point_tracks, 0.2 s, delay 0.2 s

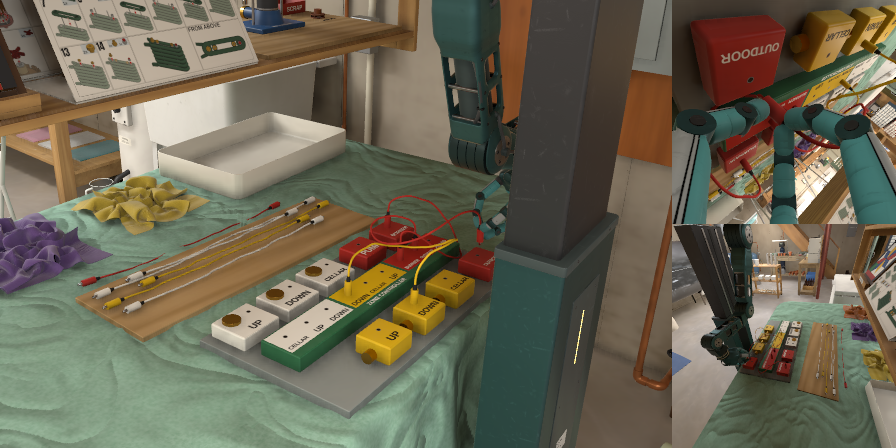R 298 4 1557, -68 73 -5, -55 -56 -62, 12, tips 0 -23 153, 8 5 149, -8 5 149. Base. Camera 1549, 2 -91 -42
0: (522.8, 181.8, 1.563)
1: (486.3, 229.4, 1.567)
2: (479.5, 220.6, 1.547)
3: (0.000, -0.023, 0.153)
4: (0.008, 0.005, 0.149)
5: (-0.008, 0.005, 0.149)
base: (0.000, 0.000, 0.000)

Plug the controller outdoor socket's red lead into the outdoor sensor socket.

0: (521.1, 187.9, 1.578)
1: (484.4, 232.8, 1.566)
2: (480.7, 226.9, 1.554)
4: (-0.005, -0.003, 0.141)
5: (0.005, -0.003, 0.141)
